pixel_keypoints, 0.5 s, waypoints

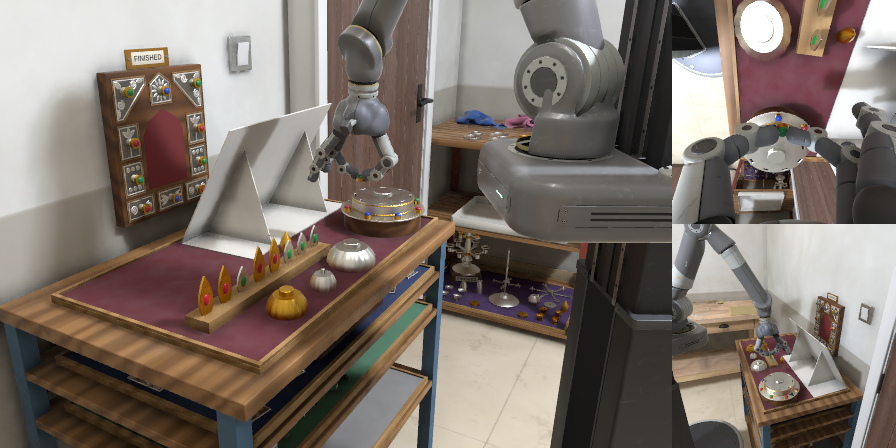R 50 -100 1247, -2 89 46, -90 -21 37, 8, tips 0 -18 158, 30 95 176, 0 13 160, -30 95 176. Base. Camera 486, 0 -94 -34

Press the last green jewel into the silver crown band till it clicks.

R552350569556428561552424565t500506497i500500500m500489494r500500500 B500500500
